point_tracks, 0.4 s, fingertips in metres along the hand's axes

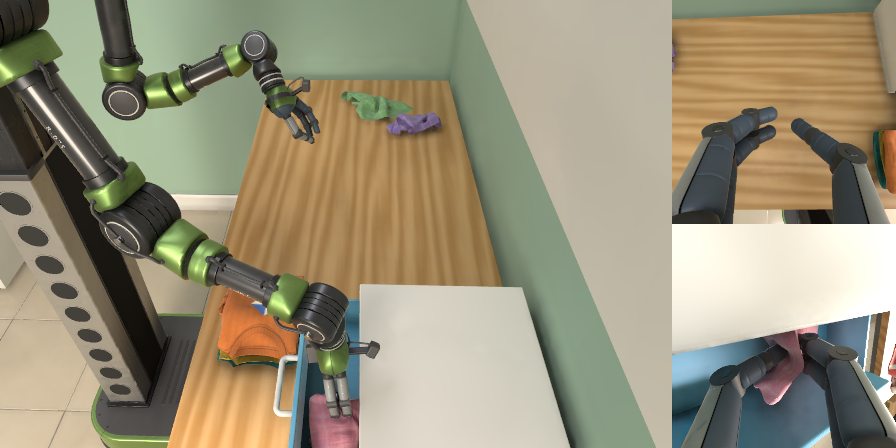R 11 340 949, 15 96 24, -3 24 -97, 0, tips 0 -4 141, 12 8 145, -12 8 145. L -64 -228 1299, 57 61 54, -13 72 -68, 15, tips 0 17 145, 12 -16 146, -12 -16 146. Base. Camera 1765, -1 -74 -67
0: (331.4, 348.2, 0.921)
1: (341.3, 403.7, 0.959)
2: (341.0, 410.0, 0.940)
3 thumb: (0.000, -0.004, 0.141)
4 index: (0.012, 0.008, 0.145)
5 middle: (-0.012, 0.008, 0.145)
10: (279.7, 97.7, 1.234)
11: (308.5, 137.3, 1.287)
12: (310.8, 128.9, 1.311)
13 thumb: (0.000, 0.017, 0.145)
14 index: (0.012, -0.016, 0.146)
15 middle: (-0.012, -0.016, 0.146)
base: (0.000, 0.000, 0.000)

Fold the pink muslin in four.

0: (329.4, 336.0, 0.967)
1: (342.9, 392.4, 0.993)
2: (342.7, 397.4, 0.973)
3 thumb: (0.000, 0.008, 0.135)
4 index: (0.012, -0.007, 0.138)
5 middle: (-0.012, -0.007, 0.138)
10: (279.6, 97.6, 1.234)
11: (308.5, 137.3, 1.287)
12: (310.8, 128.9, 1.311)
